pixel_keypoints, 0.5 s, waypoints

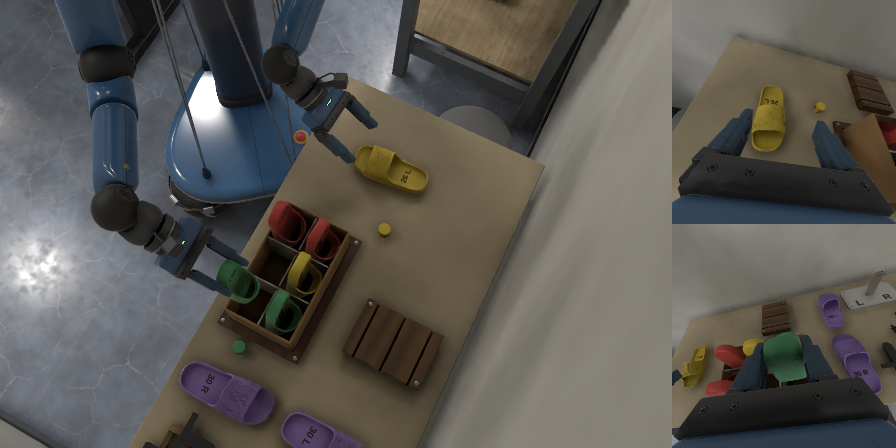R -179 89 1145, 77 51 39, -46 86 -23, 48. L 48 -173 1377, 70 60 39, -49 79 -36, 84. Base. Camera 1367, 0 -32 -95

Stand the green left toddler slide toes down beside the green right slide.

R336523500404552499387599501 L479318501511400512531339506 B500500500
